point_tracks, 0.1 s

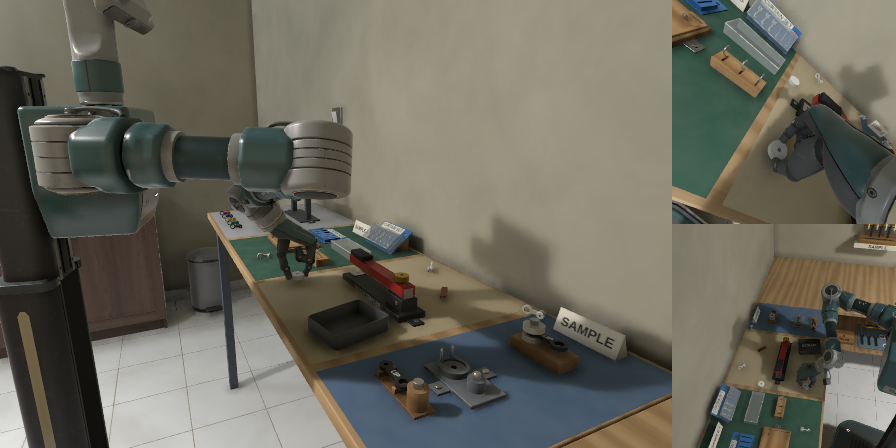R -85 110 943, 2 97 24, 91 -12 39, 15, tips 15 23 125, 16 63 125, 6 44 66, -9 40 58, -21 40 53. Camera 358, -1 -97 -24
0: (295.6, 220.1, 0.914)
1: (290.7, 272.2, 0.936)
2: (305.2, 269.8, 0.950)
3: (0.015, 0.023, 0.125)
4: (0.016, 0.063, 0.125)
5: (0.006, 0.044, 0.066)
6: (-0.009, 0.040, 0.058)
7: (-0.021, 0.040, 0.053)

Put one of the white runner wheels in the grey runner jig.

0: (295.7, 203.9, 0.901)
1: (294.1, 256.6, 0.925)
2: (302.5, 255.3, 0.933)
3: (0.017, 0.040, 0.121)
4: (0.018, 0.049, 0.121)
5: (0.006, 0.044, 0.064)
6: (-0.010, 0.040, 0.058)
7: (-0.021, 0.040, 0.052)
